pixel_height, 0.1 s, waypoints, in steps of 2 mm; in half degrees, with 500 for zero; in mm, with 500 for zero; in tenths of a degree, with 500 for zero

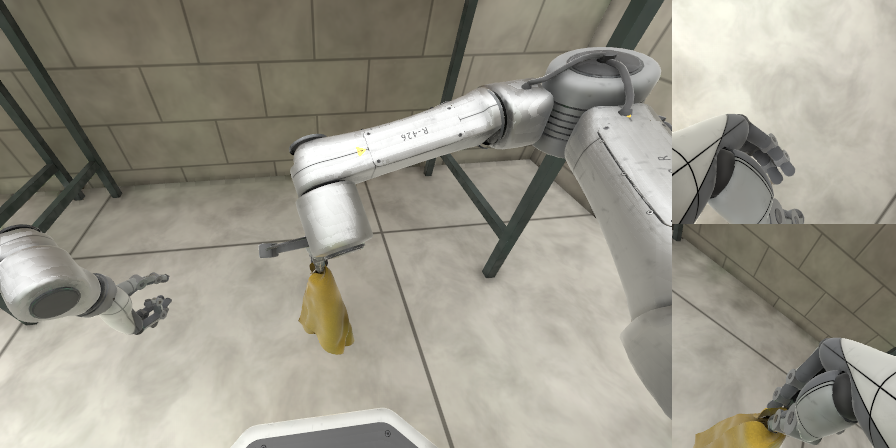R -31 445 363, 0 100 1, -13 -1 99, 0, tips 17 44 135, 26 58 137, 8 53 136, -11 47 60. L -362 525 351, 26 50 83, 15 -87 48, 35, tips 14 -25 134, 26 -76 136, 7 -76 135, -11 -43 71. Base. Camera 787, 0 69 73, 100 0 0

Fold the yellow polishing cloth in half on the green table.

R318243197500501501500t503526489i496485494m497488493r500500500 L150275157500500500501t500501500i500499500m500500500r500500500 B500500500
